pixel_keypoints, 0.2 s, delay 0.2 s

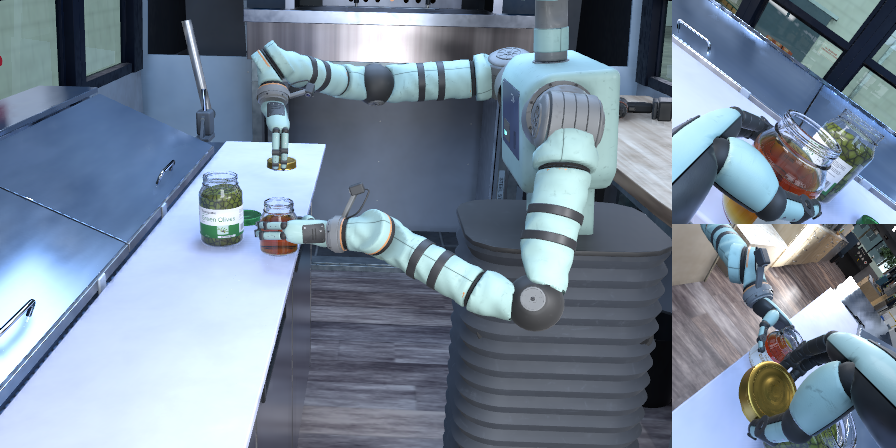R -110 -125 1501, -2 95 32, 9 33 -94, 51, tips 13 7 104, 18 71 105, 3 69 105. L -109 -1 1407, -59 -14 80, 81 -18 56, 58, tips 13 -5 104, 17 -75 105, 3 -76 105. Camera 1434, 2 -95 -33

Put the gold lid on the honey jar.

R444313507442398502445408511t503536491i499476496m501488498 L468490552457473548427478562t504465494i500526497m500514498
